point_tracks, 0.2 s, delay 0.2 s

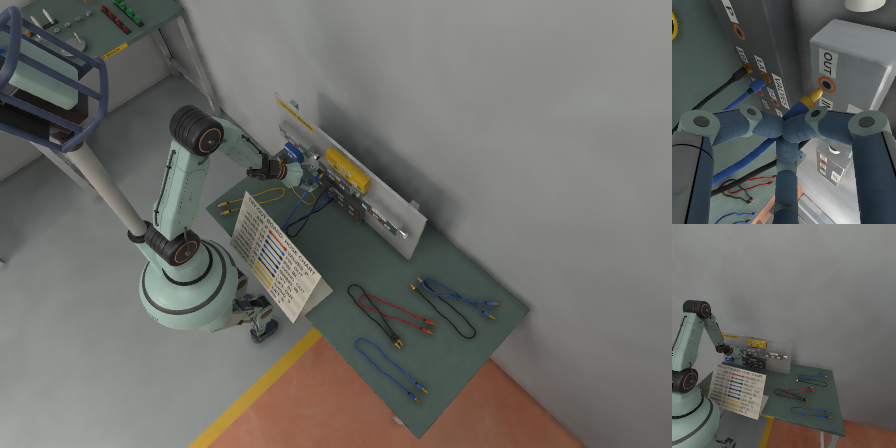R -79 -161 1535, 73 14 67, 68 -14 -72, 1, tips 0 -9 133, 6 4 129, -8 7 134. Base. Camera 2278, -2 -43 -90
0: (288.3, 173.1, 1.454)
1: (312.2, 180.9, 1.542)
2: (315.8, 179.7, 1.527)
3: (0.000, -0.009, 0.133)
4: (0.006, 0.004, 0.129)
5: (-0.008, 0.007, 0.134)
base: (0.000, 0.000, 0.000)

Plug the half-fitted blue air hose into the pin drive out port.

0: (290.5, 170.7, 1.453)
1: (313.7, 179.8, 1.542)
2: (317.3, 178.9, 1.528)
3: (0.000, -0.002, 0.129)
4: (0.004, 0.002, 0.128)
5: (0.000, -0.001, 0.126)
